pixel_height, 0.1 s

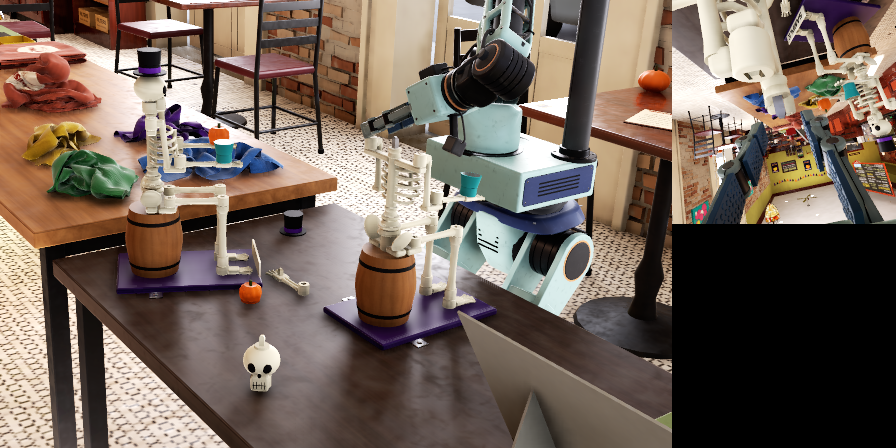R 97 397 1502, -53 49 69, -78 1 -62, 42. Base. Camera 741, 2 36 93, 100 -4 0

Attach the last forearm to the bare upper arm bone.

R379116354487498490498 B500500500
